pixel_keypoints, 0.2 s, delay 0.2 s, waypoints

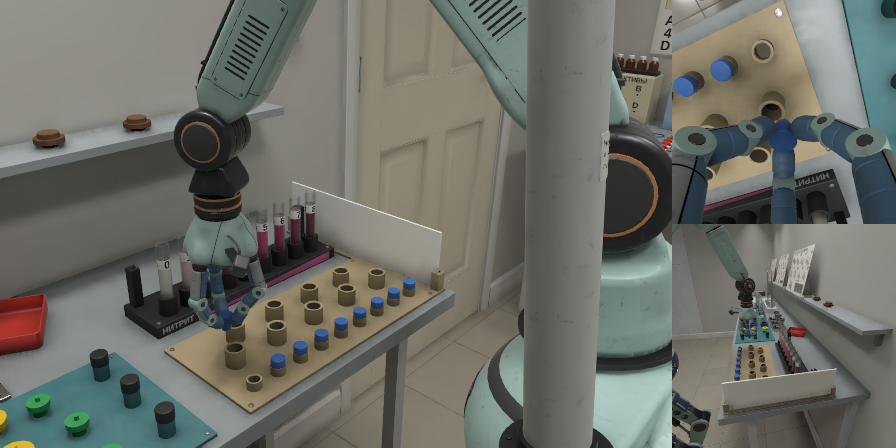R -151 123 849, -1 92 39, -100 -5 7, 16, tips 0 -16 146, 13 7 146, -14 8 146. Base. Camera 546, 1 -92 -40

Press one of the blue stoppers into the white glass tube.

R348424544362542545346543539t500509497i489494494m511493494 B500500500
